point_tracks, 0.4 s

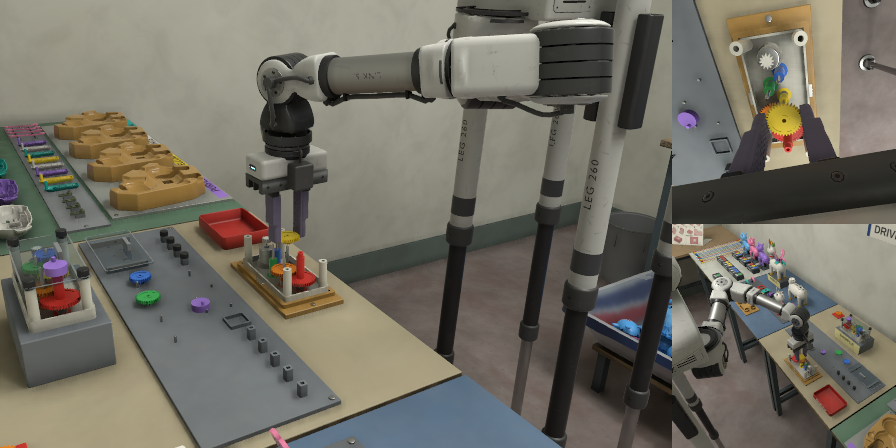R -73 10 966, -3 93 37, 80 -20 56, 32. Base. Camera 457, 3 -93 -38
0: (286.3, 151.7, 0.921)
1: (271.0, 233.5, 0.951)
2: (300.8, 226.3, 0.981)
base: (0.000, 0.000, 0.000)

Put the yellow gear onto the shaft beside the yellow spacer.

0: (286.3, 155.0, 0.923)
1: (280.4, 234.4, 0.962)
2: (291.9, 231.5, 0.973)
